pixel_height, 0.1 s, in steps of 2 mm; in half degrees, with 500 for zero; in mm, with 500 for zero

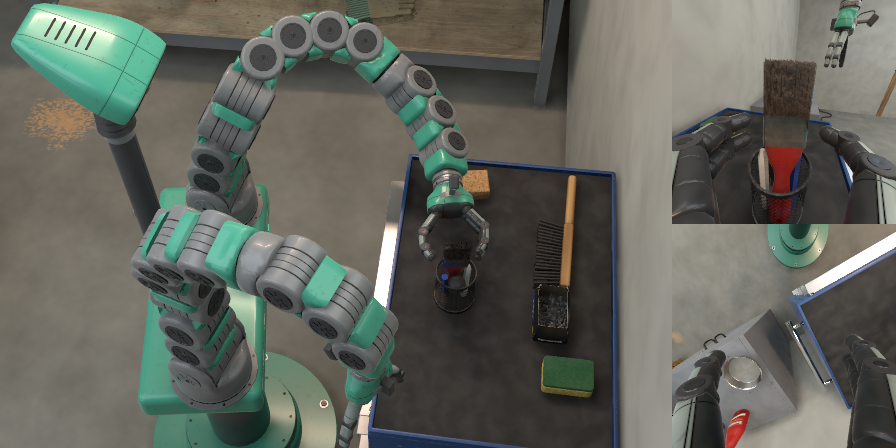R -24 1476 681, 0 100 0, 57 0 82, 126, tips 0 -75 146, 12 74 147, -12 74 147. L 148 1551 1033, 4 8 -100, -100 -1 -4, 72, tips 0 47 143, 12 -42 144, -12 -42 144. Camera 2661, -4 81 58, 100 5 0

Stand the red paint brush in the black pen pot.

R369405592 L455243558500500500508t500502502i500494503m500494503
